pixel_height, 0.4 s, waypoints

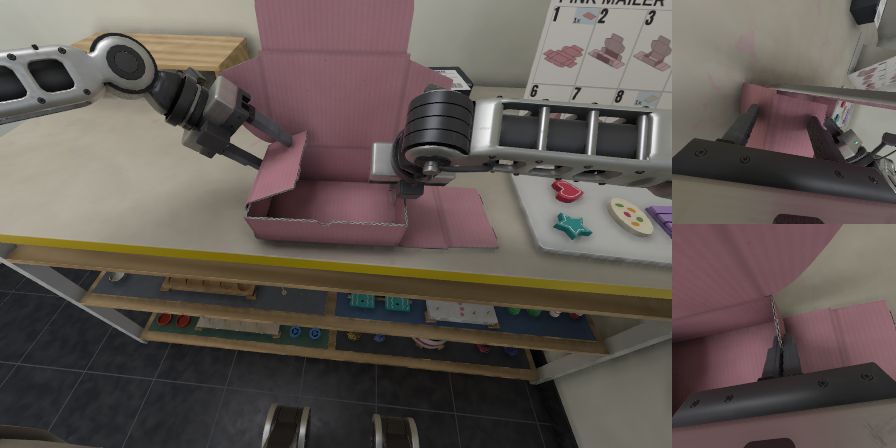R 107 320 366, 3 82 57, 100 0 -6, 2. L -111 278 395, 68 70 20, 73 -69 -7, 68. Base. Head 5 50. Camera 369, 0 77 64, 100 0 0

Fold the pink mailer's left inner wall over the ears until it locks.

R395183045505499500498 L273154086501500514497 B500500500 E501499
